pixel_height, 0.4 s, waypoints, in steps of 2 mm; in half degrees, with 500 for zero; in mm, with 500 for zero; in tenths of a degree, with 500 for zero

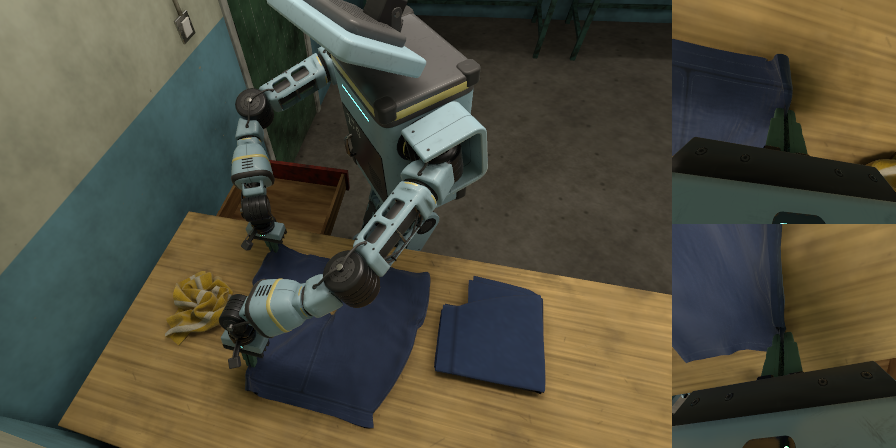R -304 1030 677, 1 100 0, -96 1 27, 3. L -334 1040 316, -8 96 -25, -96 -1 27, 3. Base. Camera 1893, -8 80 59, 100 10 0

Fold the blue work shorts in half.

R276239457501500501498 L253357444497500501498 B500500500
